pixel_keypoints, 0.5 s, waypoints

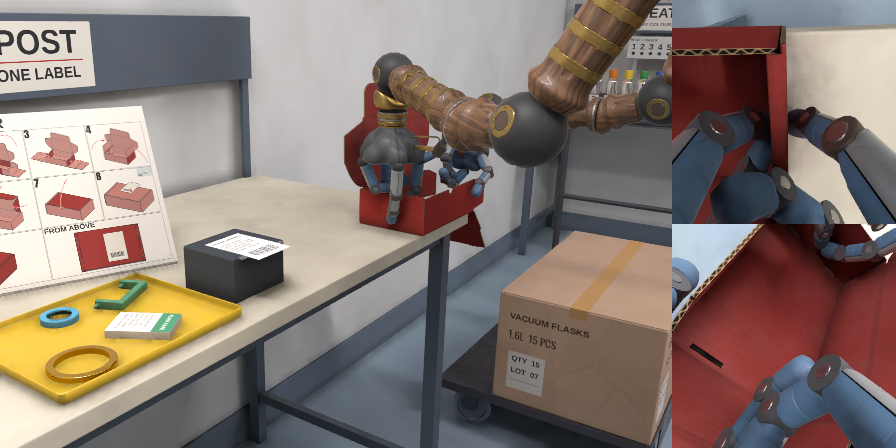R 243 -93 1552, -52 70 -49, -79 -18 58, 159, tips 0 -94 179, -25 0 111, 0 85 178, 17 0 147. L 113 -25 1383, 0 96 29, 13 29 -95, 9, tips 0 13 182, 15 -4 180, 3 -15 180, 28 -1 102. Base. Camera 1264, 0 -96 -29

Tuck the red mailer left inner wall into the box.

R623391501634449502570432499t500499500i500500502m500500500r504500496 L554403502554490505552486499t500479488i488505493m495514493r496500515
